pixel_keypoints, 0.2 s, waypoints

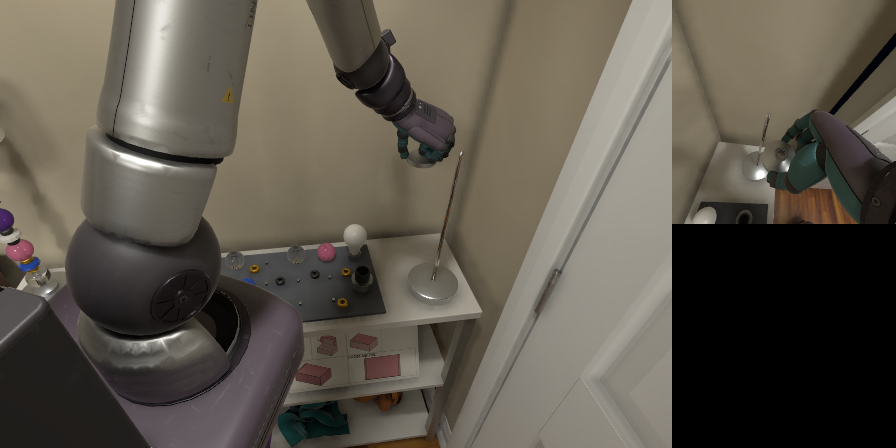R 160 -126 722, 6 49 87, 99 10 -12, 32, tips 15 13 125, 15 74 125, 6 45 63, -10 43 56, -22 41 51. Base. Camera 765, 0 -77 -64

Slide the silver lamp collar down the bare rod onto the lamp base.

R633306482608382484629385484t501513499i501488498m500500500r500500500l501500501 B500500500
